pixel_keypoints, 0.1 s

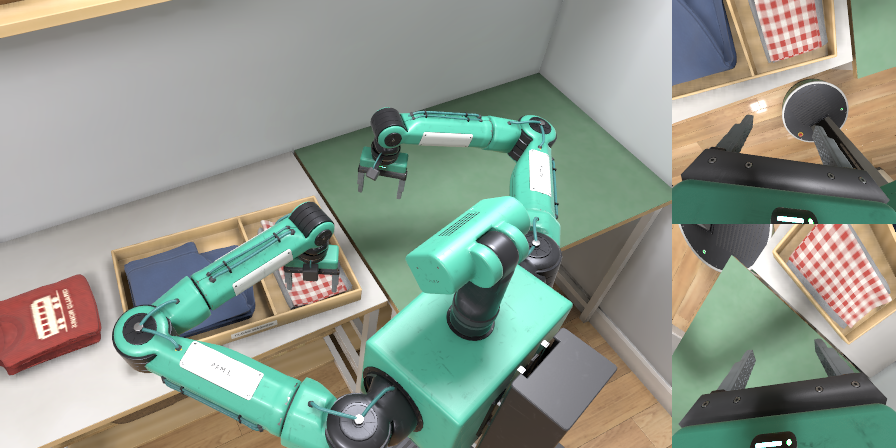R 112 -86 1558, -4 64 77, -98 -18 10, 88. L -54 135 1369, -2 64 77, 100 5 -1, 88. Base. Camera 2166, 3 -64 -76

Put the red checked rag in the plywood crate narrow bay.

R553399498570456497528444499 L473544495497595495449590496 B500500500
